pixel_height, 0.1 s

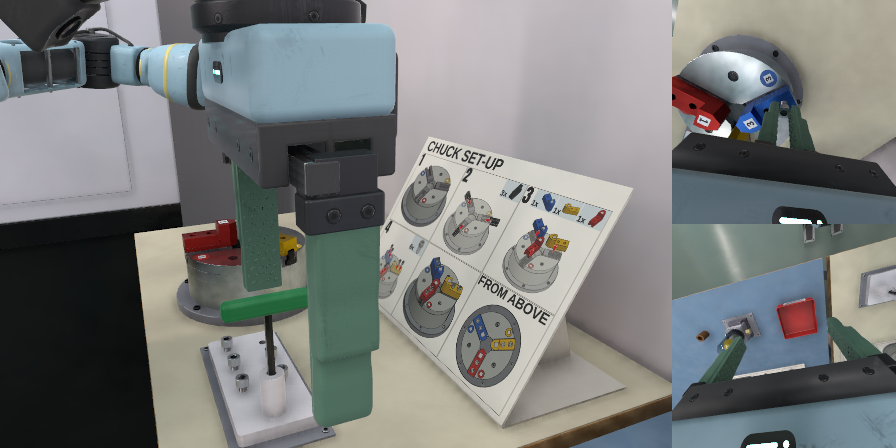R -22 113 217, 0 100 0, -36 0 93, 110. L -152 261 969, 1 100 0, 73 0 68, 15. Base. Camera 413, -1 31 95, 100 2 0

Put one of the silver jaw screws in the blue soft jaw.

R292312300 L258202143500500500485 B500500500
